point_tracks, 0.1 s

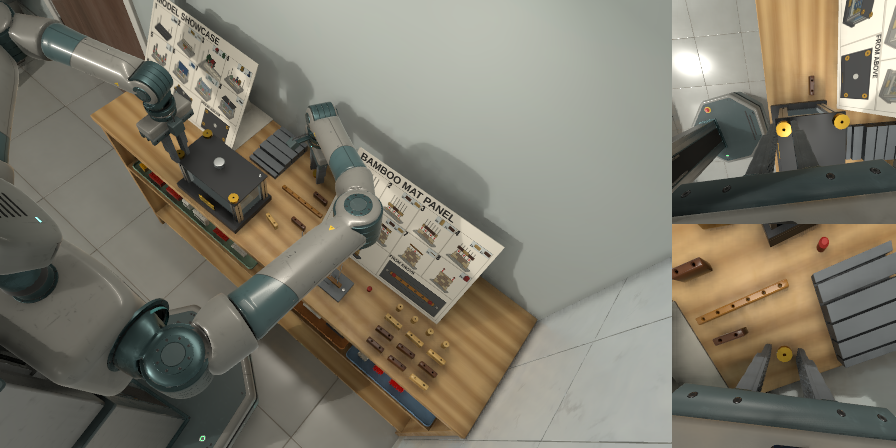R -59 -158 1334, -9 44 89, -34 -86 39, 44. L -420 -189 1159, -9 44 89, 59 -70 40, 24. Base. Camera 1141, 9 -44 -89
0: (318.2, 148.9, 1.227)
1: (319.4, 180.5, 1.321)
2: (312.8, 163.7, 1.346)
10: (167.2, 123.6, 1.052)
11: (184.9, 147.4, 1.168)
12: (172.7, 157.8, 1.150)
base: (0.000, 0.000, 0.000)

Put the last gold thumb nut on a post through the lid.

0: (318.2, 148.9, 1.227)
1: (319.4, 180.5, 1.322)
2: (312.8, 163.7, 1.347)
10: (167.5, 124.8, 1.056)
11: (184.4, 149.0, 1.171)
12: (173.6, 158.2, 1.155)
